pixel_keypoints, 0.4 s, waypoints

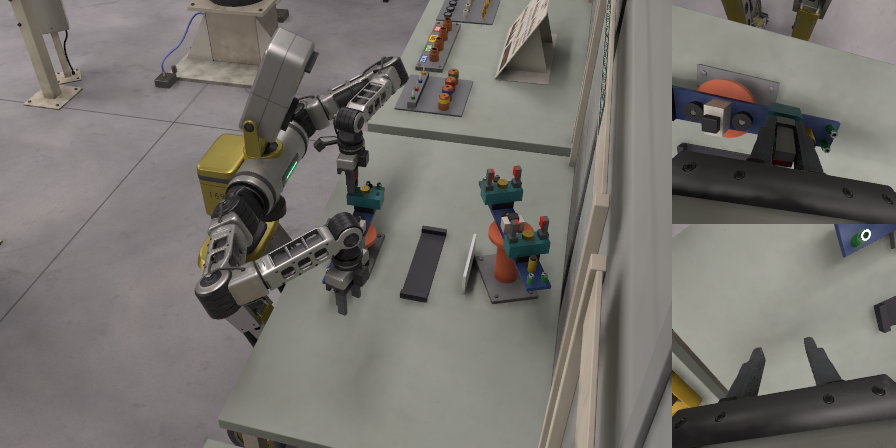R 30 173 1632, 5 76 64, 51 -57 64, 50. L 46 -106 1988, 5 76 64, 30 -63 72, 21. Base. Camera 2206, -5 -76 -64

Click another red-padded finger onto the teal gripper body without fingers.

R510555500 L514391503517441499514448506 B500500500
